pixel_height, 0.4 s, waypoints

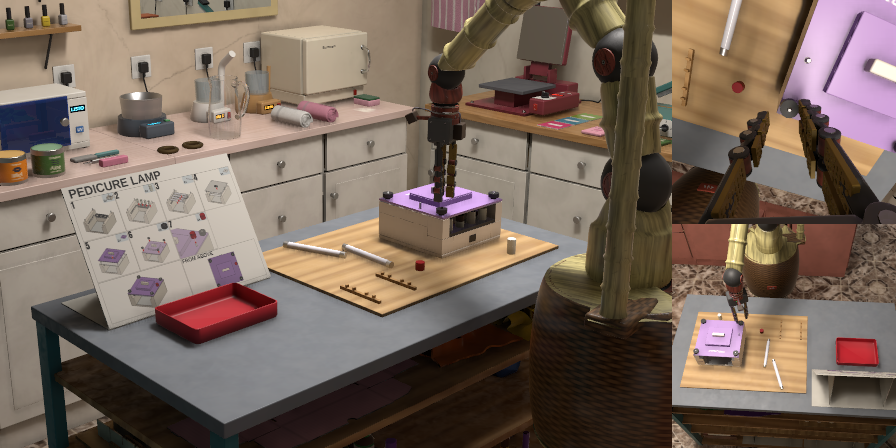R 245 669 2263, -1 100 0, 42 0 91, 35. Base. Camera 844, 0 31 95, 100 0 0

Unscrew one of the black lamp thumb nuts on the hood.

R442195161501504500500 B500500500
